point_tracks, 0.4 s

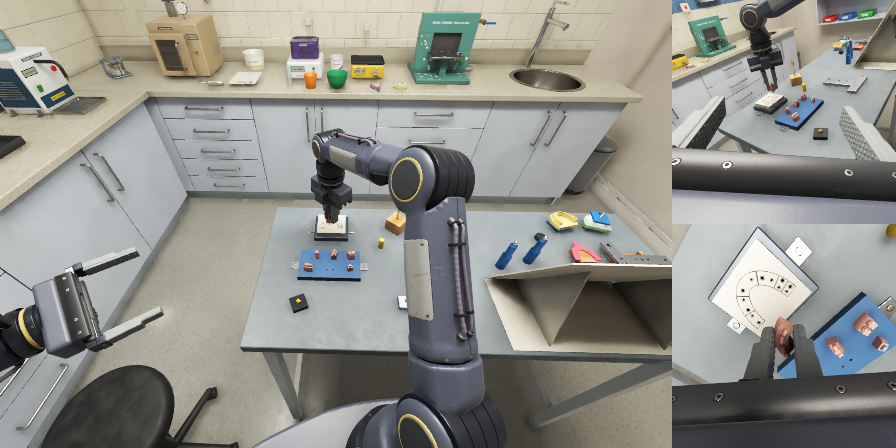R -14 -21 804, -1 71 70, 71 50 -50, 17. L -321 97 464, 79 -38 48, 57 75 -35, 110. Base. Camera 644, 0 -71 -70
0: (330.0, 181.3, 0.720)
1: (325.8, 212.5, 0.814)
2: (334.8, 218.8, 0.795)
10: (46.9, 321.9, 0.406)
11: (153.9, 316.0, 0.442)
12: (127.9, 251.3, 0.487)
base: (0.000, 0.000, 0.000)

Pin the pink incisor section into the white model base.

0: (330.6, 173.3, 0.749)
1: (330.5, 204.9, 0.841)
2: (331.0, 209.4, 0.827)
10: (46.8, 321.9, 0.406)
11: (153.9, 316.0, 0.442)
12: (127.8, 251.2, 0.486)
